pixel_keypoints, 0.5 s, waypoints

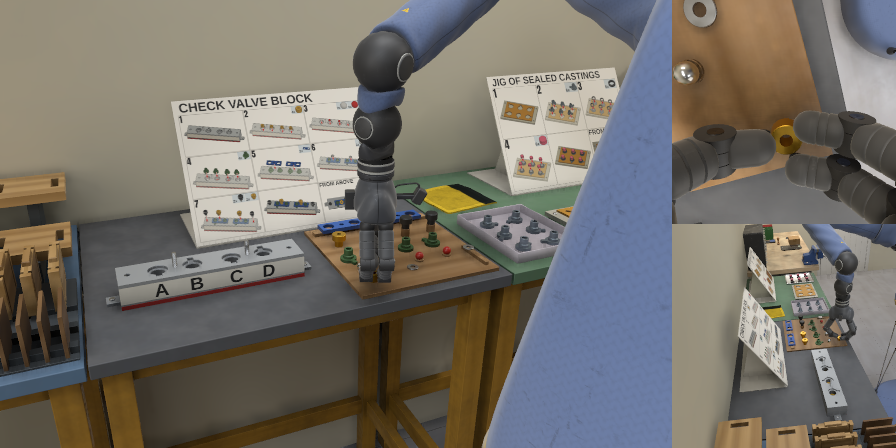R 64 85 1048, 0 92 40, 3 40 -92, 8, tips 0 -17 158, 15 15 160, -15 12 159. Camera 520, 0 -92 -39

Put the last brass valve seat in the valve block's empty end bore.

R501432496500527492502534499t500502499i500497499m500500499
